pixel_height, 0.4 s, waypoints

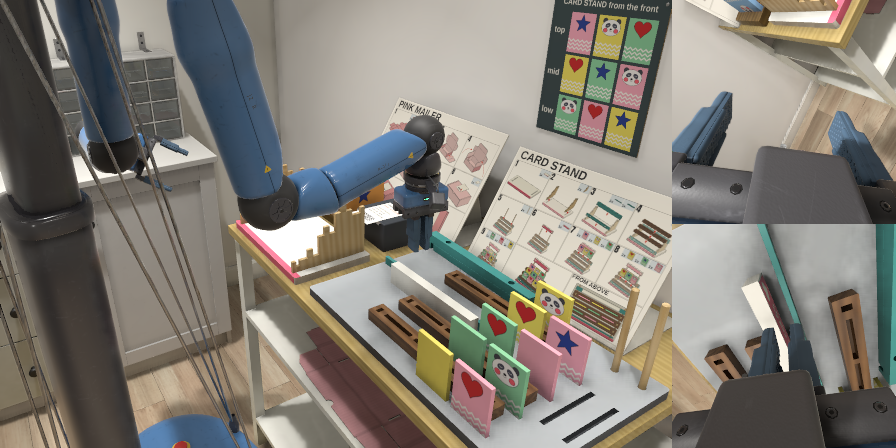R 160 541 1007, 2 100 1, 93 -2 37, 13. L -428 536 1415, 86 50 11, -38 77 -52, 94. Base. Camera 666, 0 44 90, 100 1 0

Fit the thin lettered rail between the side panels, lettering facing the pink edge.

R433269079499481501500 L175169130 B500500500
